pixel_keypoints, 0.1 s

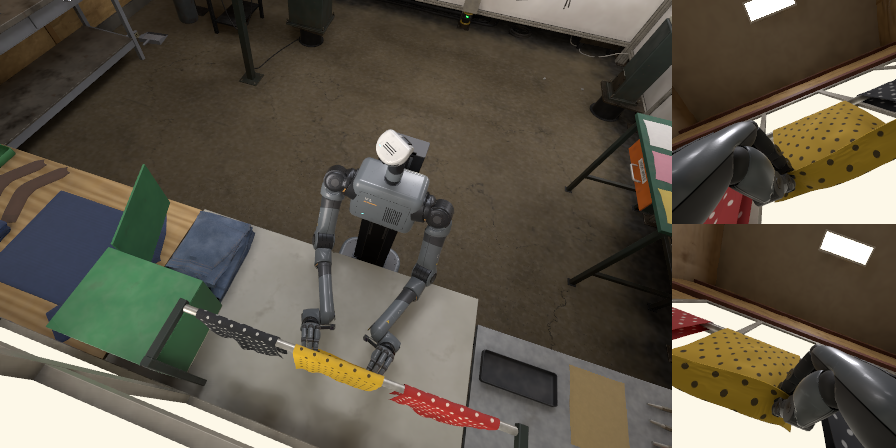R -77 432 1121, 1 68 -73, 4 -73 -68, 0, tips 17 37 124, 24 49 125, 6 49 125, -13 47 121. L 111 490 1101, -55 52 -66, -21 67 71, 0, tips 16 -38 124, 24 -50 125, 6 -49 125, -13 -48 121. Base. Camera 2290, 5 -51 -86

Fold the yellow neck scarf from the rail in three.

R478627482478678486478674485t506541477i498476486m500486492r500500500 L554666480534708486536704485t506460477i498525486m500513492r500500500 B500500500
